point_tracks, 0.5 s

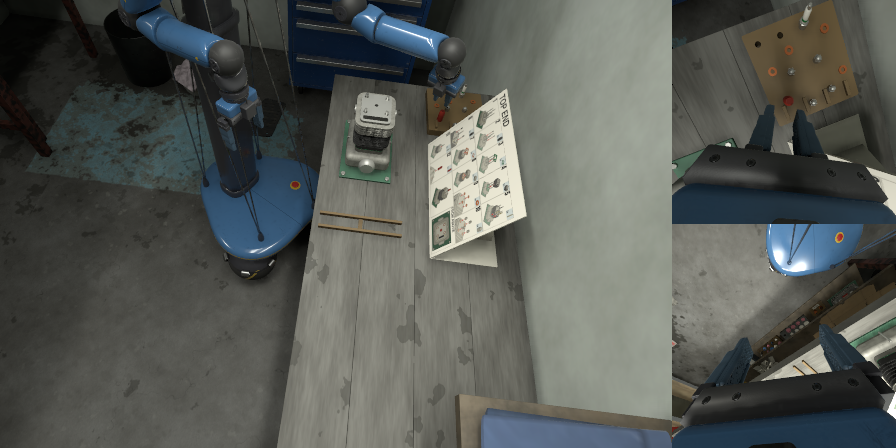R -239 -238 1115, 0 56 83, 60 -66 45, 94. L 335 -395 1335, 13 25 96, 80 54 -26, 28. Base. Camera 1046, 8 -51 -86
0: (234.9, 95.3, 1.016)
1: (228.5, 145.0, 1.090)
2: (258.6, 120.3, 1.141)
10: (446.1, 75.0, 1.220)
11: (448.3, 101.0, 1.328)
12: (435.0, 93.9, 1.341)
base: (0.000, 0.000, 0.000)

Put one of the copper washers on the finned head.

0: (234.3, 95.2, 1.016)
1: (228.0, 144.9, 1.090)
2: (258.2, 120.2, 1.141)
10: (445.7, 74.7, 1.219)
11: (447.9, 100.8, 1.328)
12: (434.8, 93.7, 1.340)
base: (0.042, 0.018, 0.005)
